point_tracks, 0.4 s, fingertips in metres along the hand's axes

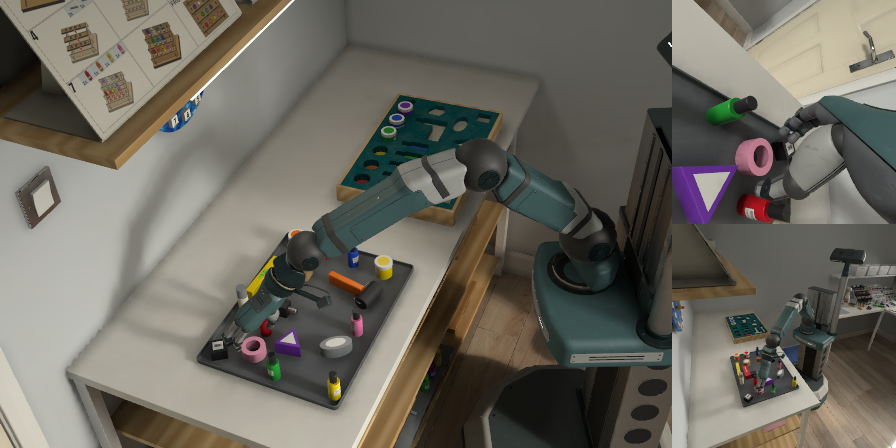R -166 222 1694, -14 54 83, -80 43 -42, 65, tips 15 7 124, 21 87 125, 4 87 125. Base. Camera 1338, -6 -75 -66
0: (256.2, 306.2, 1.595)
1: (269.8, 323.3, 1.712)
2: (234.3, 344.0, 1.676)
3 thumb: (0.015, 0.007, 0.124)
4 index: (0.021, 0.087, 0.125)
5 middle: (0.004, 0.087, 0.125)
base: (0.000, 0.000, 0.000)

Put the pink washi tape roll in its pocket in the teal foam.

0: (256.8, 309.4, 1.598)
1: (269.8, 326.3, 1.716)
2: (235.2, 346.7, 1.680)
3 thumb: (0.016, 0.009, 0.124)
4 index: (0.021, 0.086, 0.125)
5 middle: (0.004, 0.086, 0.125)
base: (0.000, 0.000, 0.001)
